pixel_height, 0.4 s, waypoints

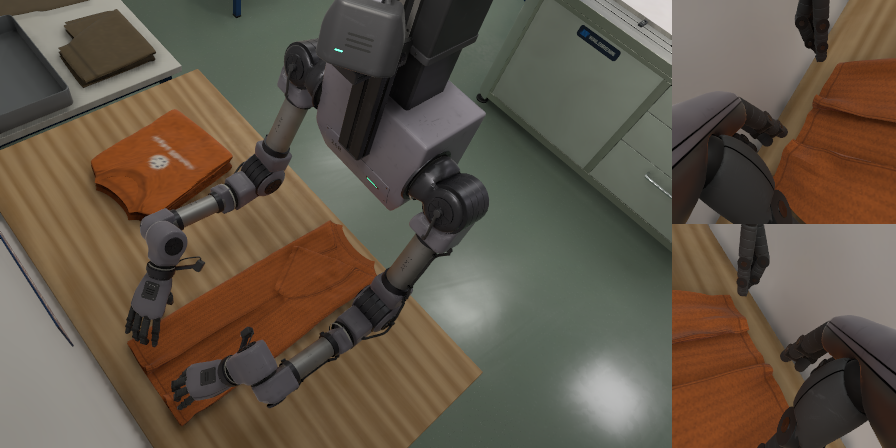R -231 1266 484, -3 100 -9, -24 -9 -97, 96, tips 15 -11 123, 26 104 125, 5 105 125, -16 104 122, -39 101 104. L -105 1269 338, -2 100 -1, 99 2 11, 96, tips 15 13 123, 26 -104 125, 5 -107 125, -16 -106 121, -39 -99 105. Base. Camera 1362, 14 84 53, 99 -16 0

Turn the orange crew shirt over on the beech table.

R159320092508500497500i500500500m500500500r500500500l500500500 L204382093500500500500t500500500i500498499m500500500l499497499 B500500500
